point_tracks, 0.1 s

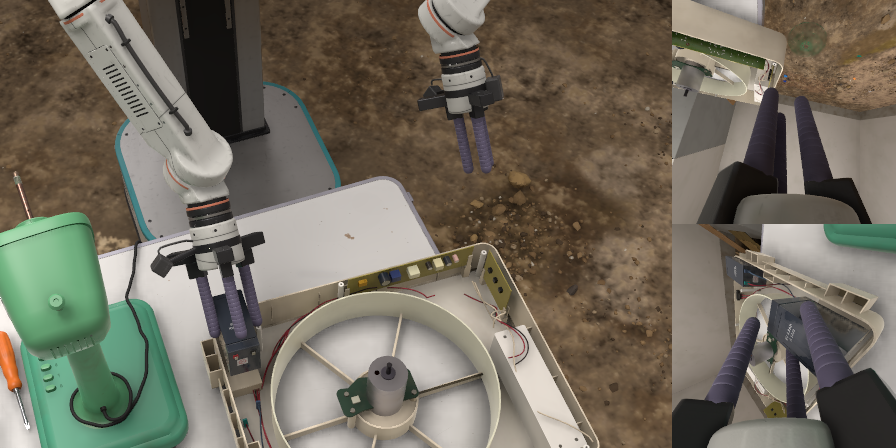R -144 149 1390, 22 97 12, -94 18 30, 56. L 234 -96 1543, 23 94 26, 69 -34 64, 24. Camera 1353, 3 -60 -80
0: (216.9, 246.0, 1.376)
1: (260.1, 321.9, 1.379)
2: (212.6, 329.5, 1.401)
10: (465.6, 91.1, 1.512)
11: (487.7, 159.4, 1.558)
12: (471.5, 167.7, 1.529)

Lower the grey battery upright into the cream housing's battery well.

0: (214.8, 250.7, 1.384)
1: (254.4, 326.6, 1.388)
2: (214.1, 333.2, 1.407)
10: (465.5, 91.1, 1.512)
11: (487.6, 159.5, 1.557)
12: (471.4, 167.8, 1.529)
